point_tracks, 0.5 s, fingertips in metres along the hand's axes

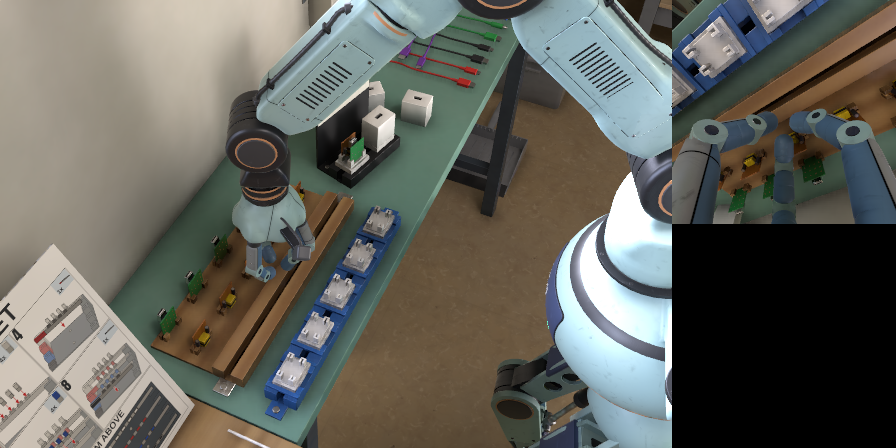R -85 54 1210, 3 65 76, -100 3 1, 14, tips 0 -15 145, 13 7 145, -13 7 145. Base. Camera 1031, 0 -65 -76
0: (266.7, 204.6, 1.119)
1: (286.1, 261.4, 1.210)
2: (262.1, 262.2, 1.210)
3 thumb: (0.000, -0.015, 0.145)
4 index: (0.013, 0.007, 0.145)
5 middle: (-0.013, 0.007, 0.145)
base: (0.000, 0.000, 0.000)

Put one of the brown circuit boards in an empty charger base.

0: (202.4, 246.2, 1.078)
1: (226.6, 305.7, 1.166)
2: (199.7, 298.1, 1.174)
3 thumb: (0.000, -0.018, 0.147)
4 index: (0.015, 0.009, 0.147)
5 middle: (-0.015, 0.009, 0.147)
